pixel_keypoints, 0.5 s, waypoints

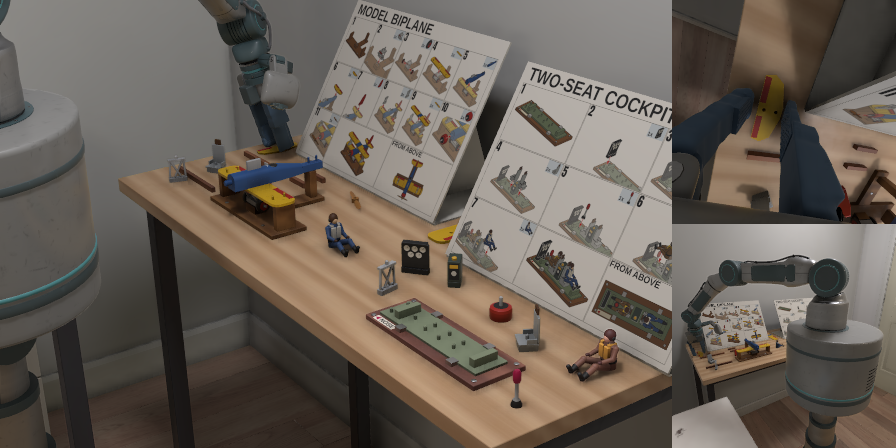R -102 -158 2188, 30 89 35, 54 15 -83, 38. Base. Camera 726, -4 -92 -39

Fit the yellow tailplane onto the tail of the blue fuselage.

R427297501442380499453383504 B500500500
